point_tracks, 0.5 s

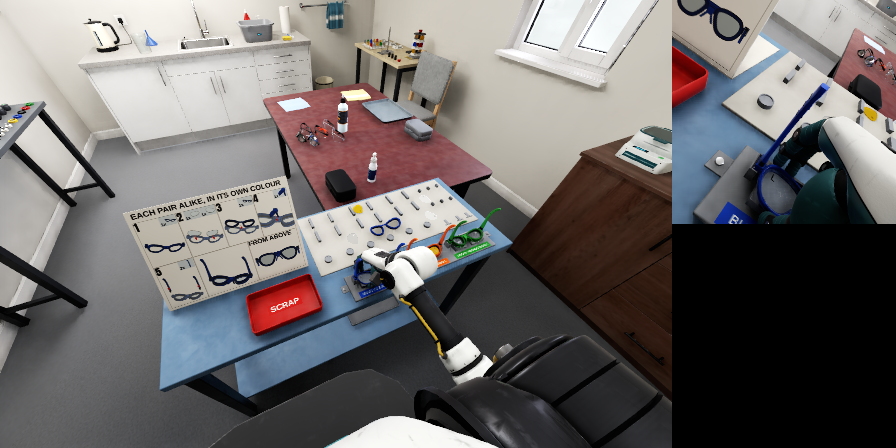R 88 161 782, -19 69 70, -51 -68 53, 43, tips 15 15 124, 24 74 126, 6 72 126, -10 40 66, -22 40 59. Base. Head -23 47. Camera 714, 0 -68 -73
0: (375.5, 251.6, 0.698)
1: (369.6, 283.6, 0.765)
2: (358.0, 267.5, 0.798)
3: (0.015, 0.015, 0.124)
4: (0.024, 0.074, 0.126)
5: (0.006, 0.072, 0.126)
6: (-0.010, 0.040, 0.066)
7: (-0.022, 0.040, 0.059)
base: (0.000, 0.000, 0.000)
head: (-0.400, 0.822)

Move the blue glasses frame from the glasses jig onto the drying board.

0: (375.6, 251.7, 0.698)
1: (367.9, 281.3, 0.770)
2: (359.7, 269.8, 0.794)
3: (0.016, 0.032, 0.122)
4: (0.023, 0.064, 0.124)
5: (0.006, 0.064, 0.123)
6: (-0.010, 0.040, 0.062)
7: (-0.020, 0.040, 0.056)
